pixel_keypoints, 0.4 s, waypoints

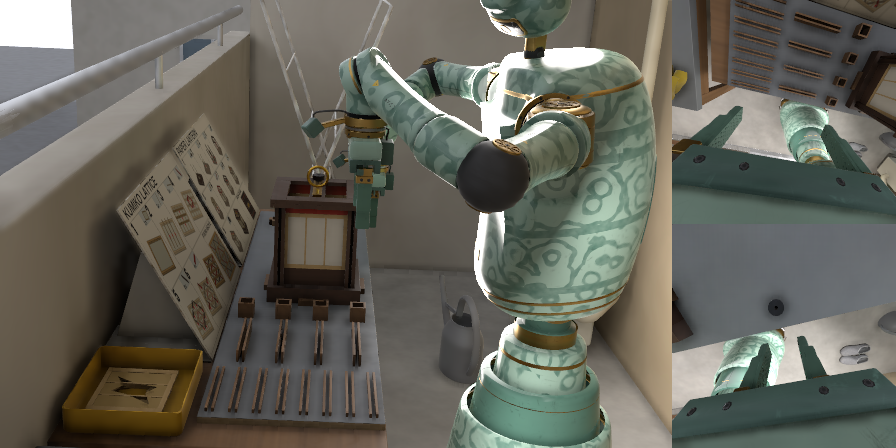R 84 -11 1912, -5 95 31, 1 -31 95, 38. L 40 -23 1292, -4 95 31, -1 -31 95, 110. Base. Camera 1415, 4 -95 -31

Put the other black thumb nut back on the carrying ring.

R520439504517518504516506504 L528366500 B500500500
